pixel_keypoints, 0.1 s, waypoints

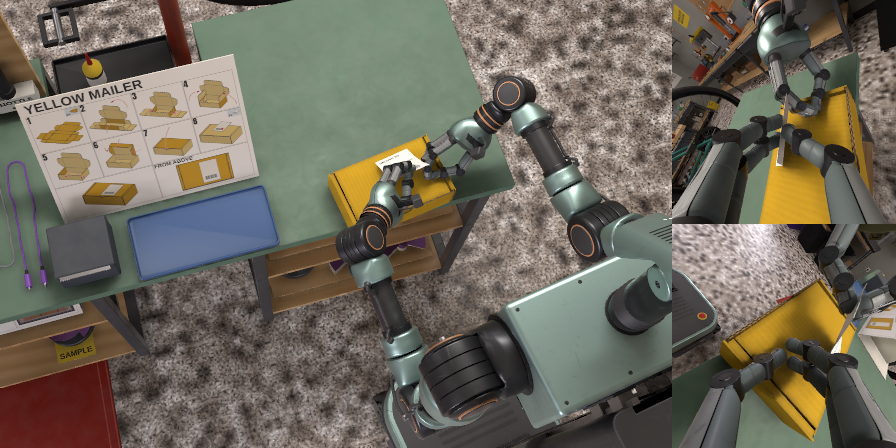R 203 -108 1813, -64 63 45, -77 -46 -44, 0, tips 0 -6 143, 12 10 147, -12 10 147. L 143 -100 1744, 42 -57 71, 38 81 44, 0, tips 0 5 145, 12 -7 146, -12 -6 147. Base. Camera 2583, 4 -34 -94

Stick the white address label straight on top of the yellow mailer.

R633370510602435513585418506t500467508i500500500m500498500 L546473501570430501567417501t500480489i500516492m500519490 B500501500
